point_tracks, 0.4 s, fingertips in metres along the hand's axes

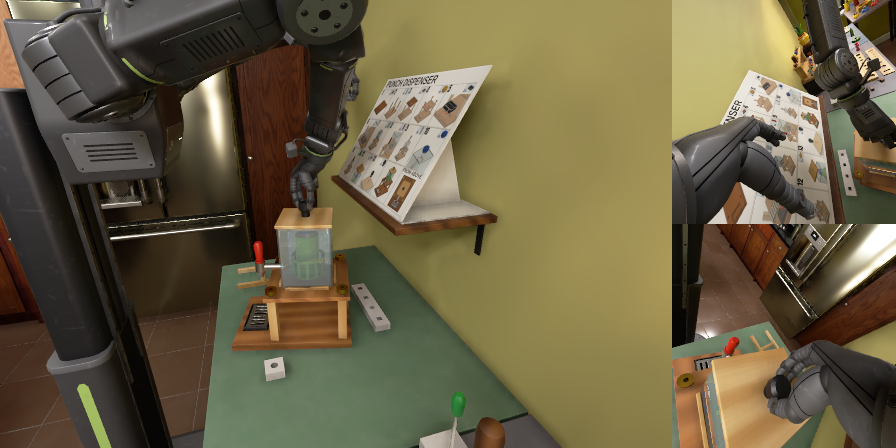R -70 -45 749, 7 95 29, -56 -20 80, 25, tips 12 21 104, 20 59 105, 5 59 104, -8 34 52, -17 33 47. L 3 -315 809, 2 93 36, -73 -23 65, 79, tips 12 7 104, 20 -86 105, 6 -85 105, -8 -33 55, -18 -33 50. Base. Camera 549, -2 -93 -36
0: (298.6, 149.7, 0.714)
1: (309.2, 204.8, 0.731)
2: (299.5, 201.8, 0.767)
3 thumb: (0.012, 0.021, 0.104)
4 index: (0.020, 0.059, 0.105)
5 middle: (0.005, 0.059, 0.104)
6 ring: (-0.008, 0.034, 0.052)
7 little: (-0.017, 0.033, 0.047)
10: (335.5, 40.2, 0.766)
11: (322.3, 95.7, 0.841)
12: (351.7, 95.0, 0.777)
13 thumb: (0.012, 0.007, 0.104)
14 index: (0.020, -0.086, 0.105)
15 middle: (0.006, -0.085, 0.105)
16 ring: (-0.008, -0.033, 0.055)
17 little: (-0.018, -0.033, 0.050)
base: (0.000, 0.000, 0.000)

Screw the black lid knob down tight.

0: (300.4, 149.6, 0.716)
1: (305.9, 204.6, 0.735)
2: (303.2, 202.0, 0.763)
3 thumb: (0.015, 0.041, 0.098)
4 index: (0.018, 0.049, 0.103)
5 middle: (0.005, 0.049, 0.102)
6 ring: (-0.008, 0.034, 0.049)
7 little: (-0.017, 0.033, 0.044)
10: (335.5, 40.3, 0.766)
11: (322.3, 95.7, 0.842)
12: (351.7, 95.0, 0.777)
13 thumb: (0.012, 0.006, 0.105)
14 index: (0.020, -0.085, 0.106)
15 middle: (0.005, -0.085, 0.105)
17 little: (-0.017, -0.033, 0.049)
